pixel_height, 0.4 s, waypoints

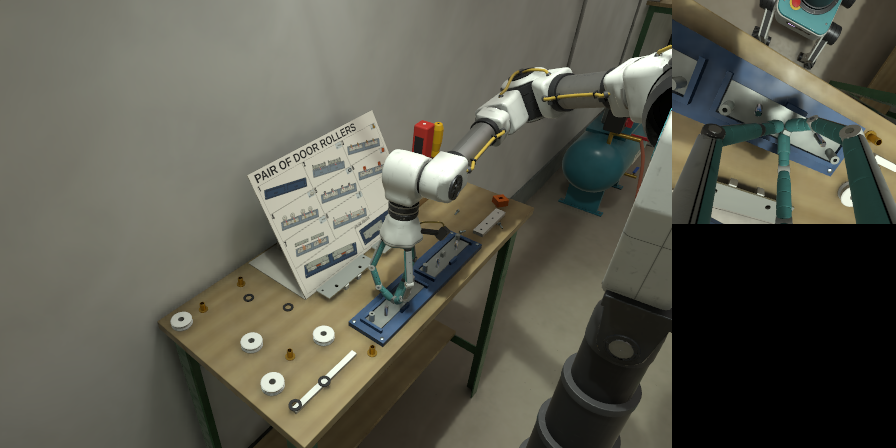R 119 773 778, -2 99 -12, -66 -10 -74, 4, tips 0 -7 199, 7 4 199, -9 5 199. Base. Camera 801, -1 60 80, 100 1 0

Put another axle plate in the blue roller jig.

R394296027500500500514t500491500i507504499m493504500 B500500500
